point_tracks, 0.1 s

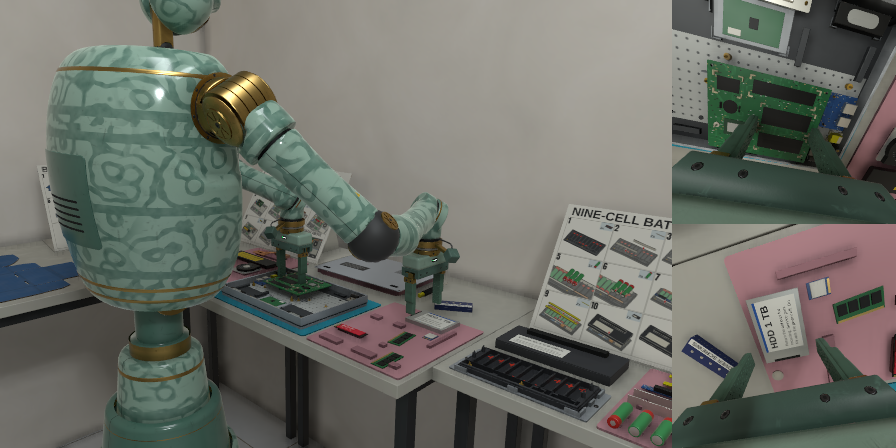R 200 180 1285, 0 98 22, -72 15 -67, 86. L -116 135 1484, -1 97 22, -70 -17 69, 71. Base. Camera 506, 1 -97 -22
0: (425.1, 251.1, 1.259)
1: (437.2, 296.7, 1.321)
2: (408.3, 308.0, 1.250)
10: (290.5, 229.9, 1.457)
11: (279.6, 270.6, 1.516)
12: (302.1, 278.6, 1.452)
base: (0.000, 0.000, 0.000)

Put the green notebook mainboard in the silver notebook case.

0: (425.0, 251.1, 1.259)
1: (437.1, 296.7, 1.321)
2: (408.3, 308.0, 1.250)
10: (289.8, 233.2, 1.458)
11: (280.5, 274.0, 1.514)
12: (300.6, 281.2, 1.458)
